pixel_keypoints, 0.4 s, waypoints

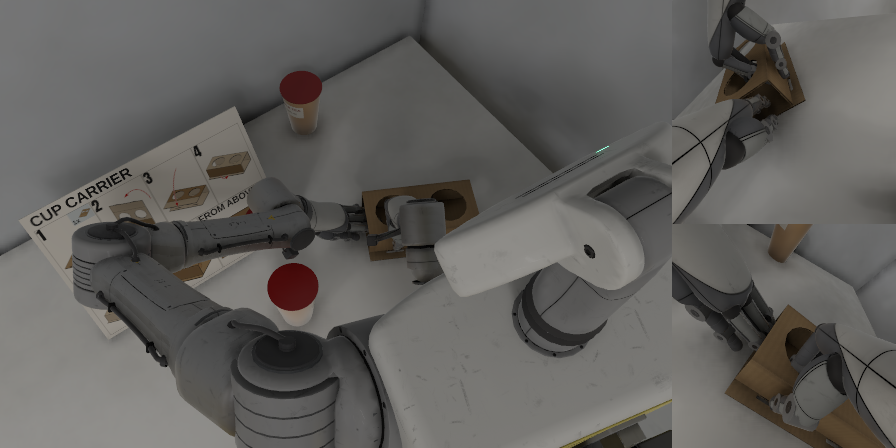R 123 31 1273, 3 58 81, -13 -80 58, 0, tips 16 34 133, 21 48 133, 6 47 131, -11 48 129. L -14 44 1305, -3 48 88, -94 28 -19, 40, tips 30 -104 101, 29 -155 104, 5 -165 111, -19 -157 105. Base. Camera 1162, -1 -48 -88

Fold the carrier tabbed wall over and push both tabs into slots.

R561471502559530500557519501t493537483i499489495m498486491r500497499 L495489505481536503501527503t500500500i500500500m499512511r500500500 B500500500
